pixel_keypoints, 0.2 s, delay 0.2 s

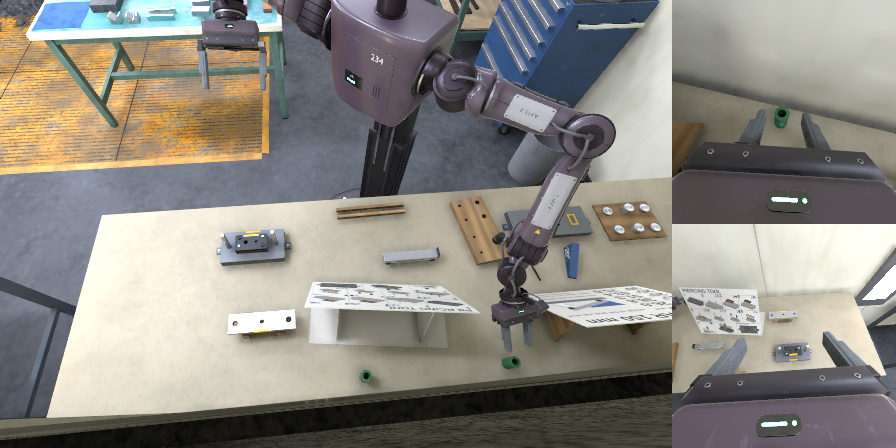R -221 -305 737, 0 98 22, -99 2 -11, 110. L 497 327 923, 18 97 18, -97 21 -14, 50. Base. Camera 1922, 2 -48 -88

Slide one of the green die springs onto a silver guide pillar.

R395199501429290500368288501 L674627511667692511690681512 B500500500
